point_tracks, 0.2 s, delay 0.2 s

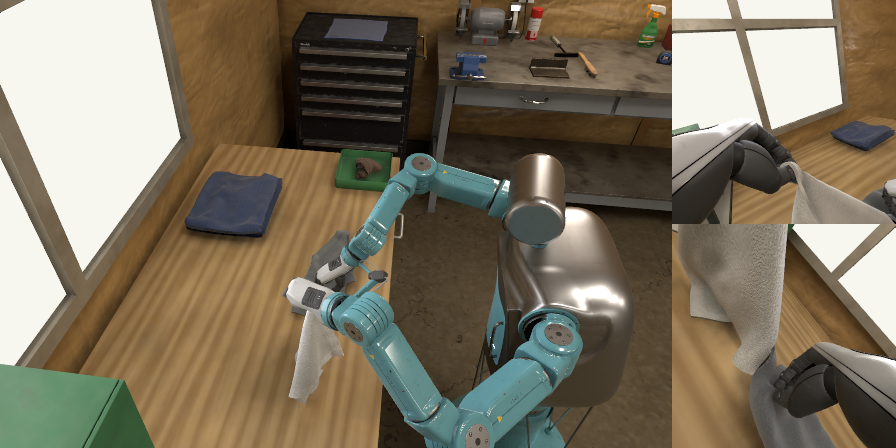R -14 202 1450, 0 74 67, -99 7 -8, 0, tips 15 46 122, 20 61 126, 4 58 125. L -61 147 1024, -10 24 96, 92 39 0, 0, tips 17 -41 124, 22 -54 125, 5 -51 123. Base. Camera 1979, 1 -77 -64
0: (329.6, 265.2, 1.370)
1: (333.4, 294.1, 1.451)
2: (326.4, 294.7, 1.449)
3: (0.015, 0.046, 0.122)
4: (0.020, 0.061, 0.126)
5: (0.004, 0.058, 0.125)
10: (307.9, 289.6, 0.908)
11: (309.3, 298.7, 1.024)
12: (300.1, 294.7, 1.024)
13: (0.017, -0.041, 0.124)
14: (0.022, -0.054, 0.125)
15: (0.005, -0.051, 0.123)
base: (0.000, 0.000, 0.000)

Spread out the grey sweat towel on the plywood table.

0: (329.6, 265.4, 1.371)
1: (333.5, 294.2, 1.452)
2: (326.5, 294.7, 1.451)
3: (0.020, 0.074, 0.105)
4: (0.020, 0.032, 0.112)
5: (0.005, 0.046, 0.118)
10: (306.8, 289.3, 0.892)
11: (308.2, 298.5, 1.007)
12: (298.9, 294.5, 1.007)
13: (0.021, -0.077, 0.103)
14: (0.019, -0.030, 0.112)
15: (0.005, -0.044, 0.118)
